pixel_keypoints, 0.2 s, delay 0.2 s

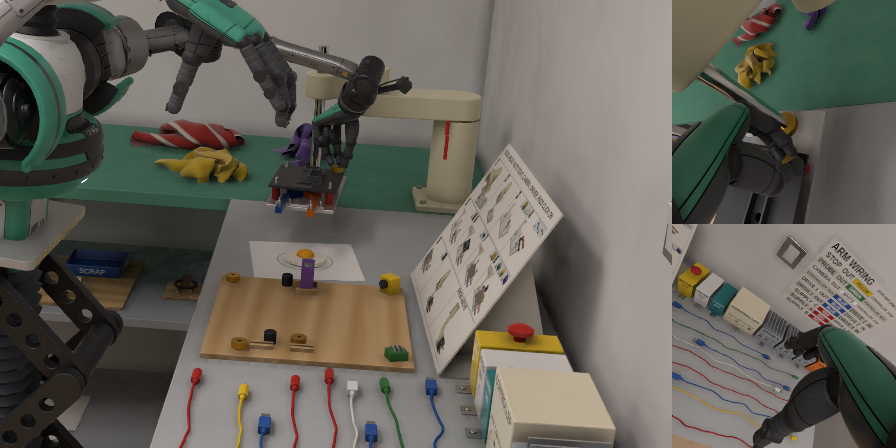R -114 -124 1194, -7 95 31, 100 9 -4, 96, tips 15 -12 123, 21 106 124, 4 106 125, -13 107 122, -28 104 102. L 4 -128 2272, -7 95 31, 54 29 -79, 5, tips 24 -36 123, 23 -53 124, 6 -59 124, -10 -43 56, -22 -42 51. Base. Camera 713, 8 -95 -31

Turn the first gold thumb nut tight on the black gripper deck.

R398157500t500500500i500500500m500500500r500500500l500500500 L505318500503407501499403499t493487495i499504499m500506497r500500500l500500500 B500500500
